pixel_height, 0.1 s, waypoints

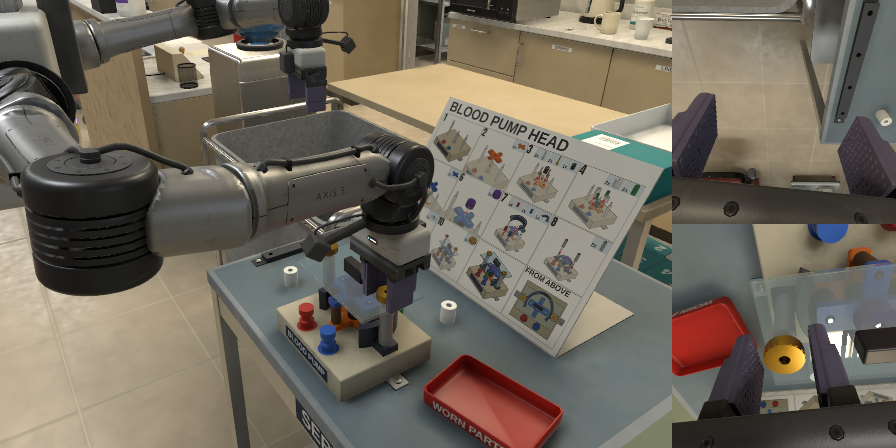R 63 426 594, 0 100 0, -58 0 81, 37. L -62 313 1098, 0 100 0, 38 0 -92, 94. Base. Camera 563, 0 48 88, 100 1 0

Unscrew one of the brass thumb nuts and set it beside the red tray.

R386290137500581500500 B500500500
